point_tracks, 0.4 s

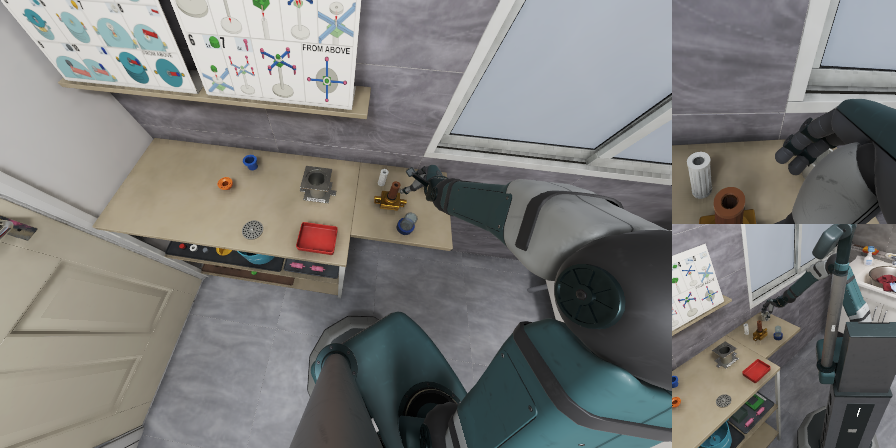R 236 -129 709, -38 9 92, 67 -67 34, 60, tips 15 9 124, 21 84 126, 4 84 125. Base. Head 61 64. Camera 739, 0 -44 -90
0: (440.4, 170.8, 0.598)
1: (402.5, 190.1, 0.696)
2: (416.6, 174.8, 0.723)
3: (0.015, 0.009, 0.124)
4: (0.021, 0.084, 0.126)
5: (0.004, 0.084, 0.125)
base: (0.000, 0.000, 0.000)
head: (1.073, 1.113)

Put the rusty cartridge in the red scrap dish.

0: (439.1, 169.5, 0.600)
1: (401.5, 188.8, 0.698)
2: (415.4, 173.5, 0.724)
3: (0.015, 0.010, 0.124)
5: (0.004, 0.084, 0.126)
